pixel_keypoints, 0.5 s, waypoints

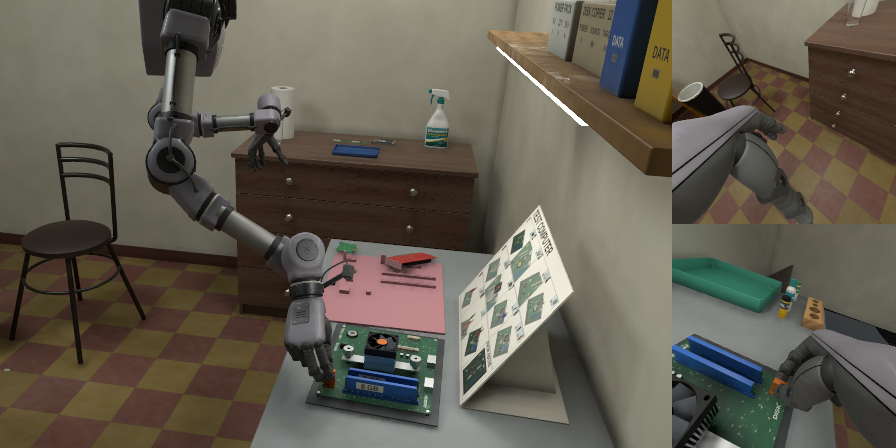R -14 271 1089, 29 90 32, -20 38 -90, 2, tips 15 40 124, 21 57 125, 5 56 124, -12 43 56, -28 40 51. L -215 -205 1995, 34 84 42, 77 0 -63, 96, tips 15 12 123, 26 -105 124, 5 -106 125, -16 -106 122, -40 -102 103. Base. Camera 713, 4 -92 -38

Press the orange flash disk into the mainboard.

R473632498493710496491719501t505537479i498480491m500483491r500499501l500499501 L422361500448407500424410500 B500500500
